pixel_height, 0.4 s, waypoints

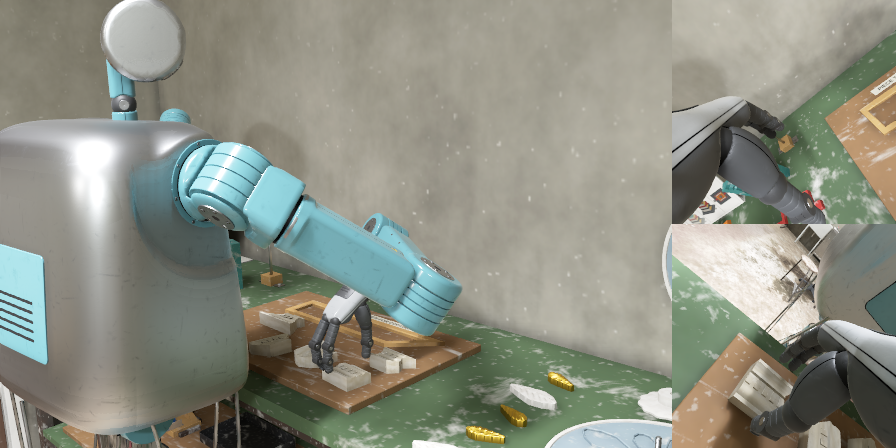R -1 514 1212, -1 100 0, -78 -1 -62, 71, tips 15 4 125, 21 90 126, 4 90 125. L -263 335 1633, 0 100 0, -66 0 -75, 96, tips 15 12 123, 21 -106 124, 4 -106 125. Base. Camera 574, -1 22 98, 100 4 0

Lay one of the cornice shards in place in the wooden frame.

R346369037499500500493t500504500i500495500m500494500 L223211239 B500500500
